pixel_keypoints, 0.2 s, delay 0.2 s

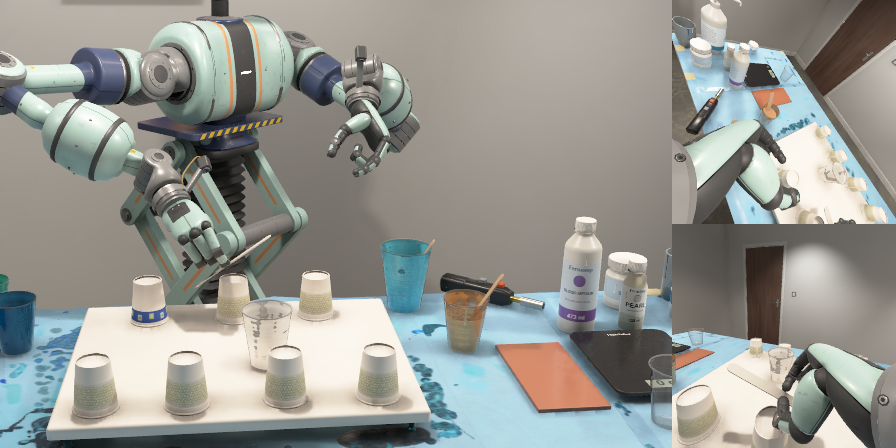R -175 71 1493, 55 82 13, 15 6 -99, 3, tips 18 33 107, 19 58 109, 6 44 65, -10 42 58. L 18 -109 1598, -59 63 -49, -78 -59 18, 25, tips 15 -19 125, 15 -74 126, 6 -44 74, -10 -40 66. Camera 1418, 1 -95 -30

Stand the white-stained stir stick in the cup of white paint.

R380457556431530541430532545t501504498i501495498m500500500r500499501 L530362476479415478497437480t500500500i500500500m500499500r500500500
